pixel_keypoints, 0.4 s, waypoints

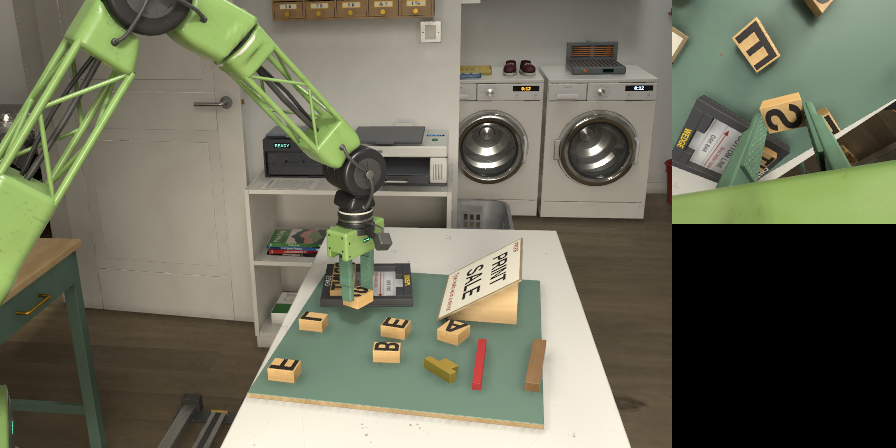R 40 131 1380, 4 95 32, -65 27 -71, 45. Base. Camera 651, -3 -94 -33

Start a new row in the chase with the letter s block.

R529494550529571551531589546 B500500500
